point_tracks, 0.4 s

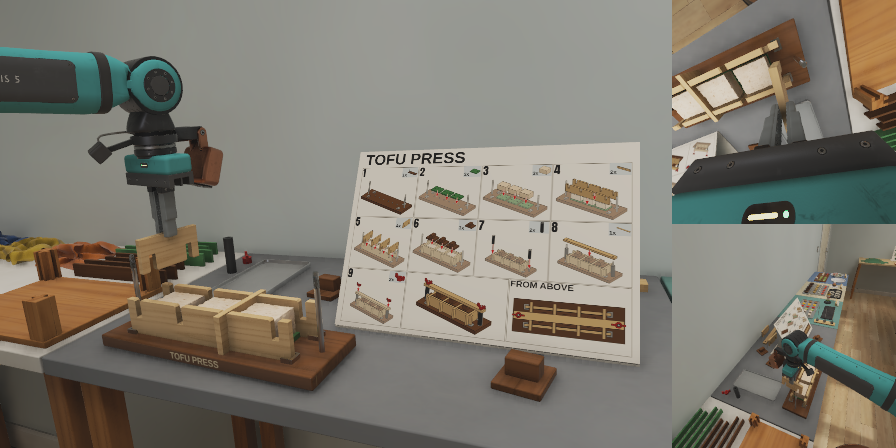R -277 7 812, 5 97 24, -82 -10 57, 9. Base. Camera 1185, -7 -97 -22
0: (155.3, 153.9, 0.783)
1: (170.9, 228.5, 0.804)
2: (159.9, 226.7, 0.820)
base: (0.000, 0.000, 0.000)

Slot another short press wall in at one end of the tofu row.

0: (136.9, 171.3, 0.756)
1: (153.9, 247.6, 0.777)
2: (144.7, 246.9, 0.787)
